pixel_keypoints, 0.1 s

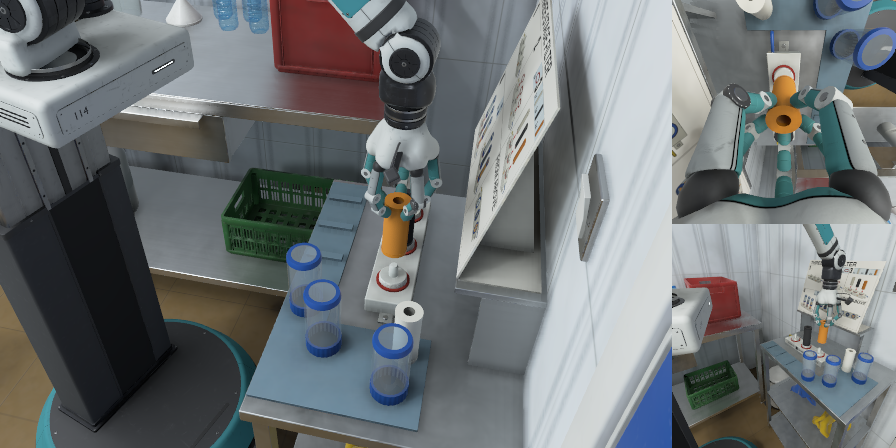R 98 -34 955, 0 76 64, -38 -60 71, 36, tips 0 -28 146, 25 -9 146, 14 20 147, -15 21 146, -24 -8 146. Base. Camera 807, -1 -76 -65

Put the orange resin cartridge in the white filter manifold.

R566389524567494528556471516t500510496i487506494m491487493r507488494l516505493 B500500500
